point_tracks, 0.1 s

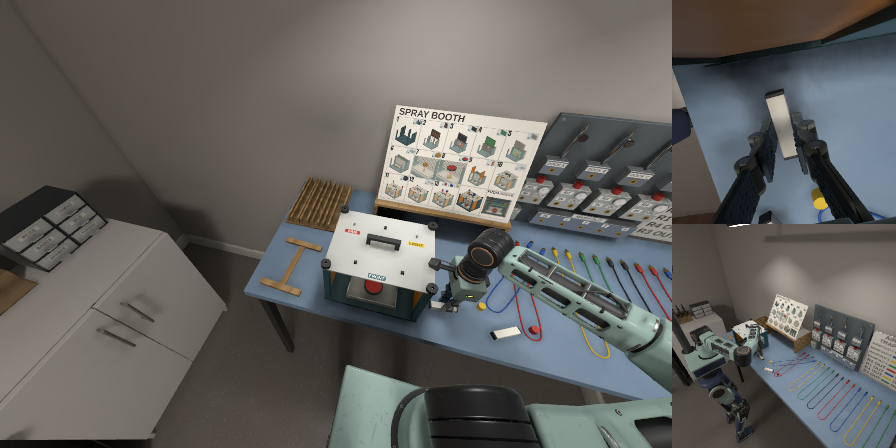R 325 237 723, 0 66 75, 16 -74 65, 19. Base. Head 15 49. Camera 729, 0 -66 -75
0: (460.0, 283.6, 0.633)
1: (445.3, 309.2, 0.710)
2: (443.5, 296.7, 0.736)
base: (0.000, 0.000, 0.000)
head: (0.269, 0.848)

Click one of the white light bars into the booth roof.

0: (460.6, 282.9, 0.630)
1: (445.3, 305.6, 0.714)
2: (444.4, 299.1, 0.727)
